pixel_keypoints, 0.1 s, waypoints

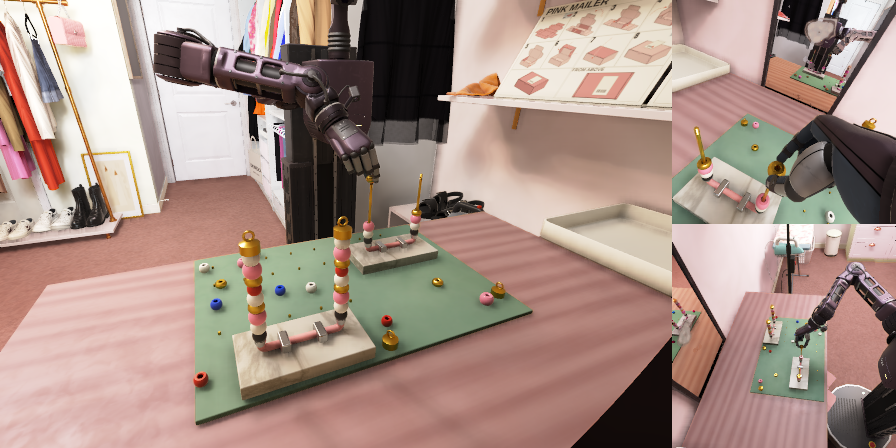R 68 -94 626, 37 77 52, 40 37 -83, 9, tips 13 23 104, 13 53 106, 5 37 57, -8 35 50, -18 34 45. Base. Camera 370, 1 -91 -41

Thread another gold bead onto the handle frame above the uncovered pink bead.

R511394545529469534535474547t500505499i501495498m500500500r500500500l500500500 B500500500
